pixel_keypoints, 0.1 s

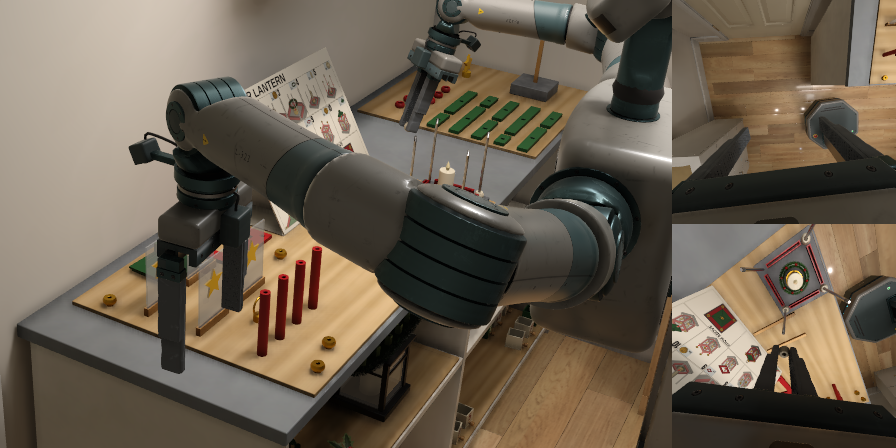R 153 -209 2238, -34 88 32, 42 45 -79, 19. L -148 117 1206, -8 88 47, 37 -41 83, 128. Base. Camera 1068, 8 -88 -47

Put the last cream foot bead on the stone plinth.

R608249530585325524594333528 L370515500 B500500500
